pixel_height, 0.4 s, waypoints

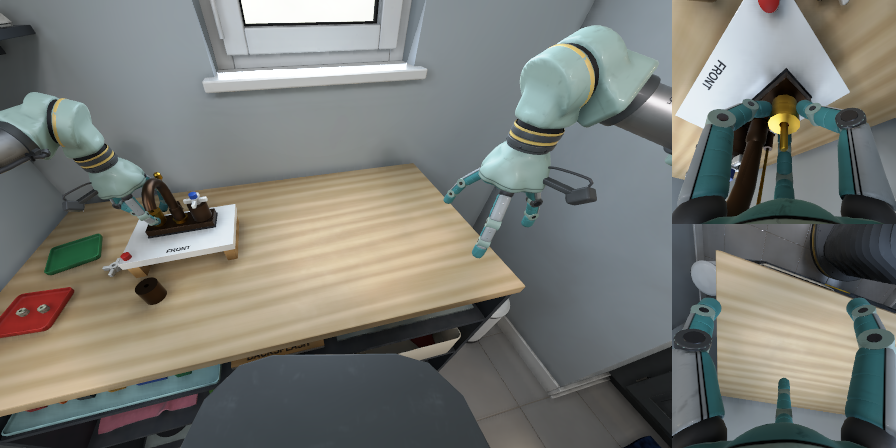R 277 310 334, 0 100 0, -100 0 -1, 142, tips 0 -82 147, 71 41 147, -71 41 147. L -448 395 451, 9 99 13, -99 9 -3, 32, tips 0 25 146, 20 -13 146, -21 -11 147. Base. Camera 512, 0 69 72, 100 0 0

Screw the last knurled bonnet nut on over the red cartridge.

R483220202 L152213117494429491485t500495498i494505497m509504496 B500500500
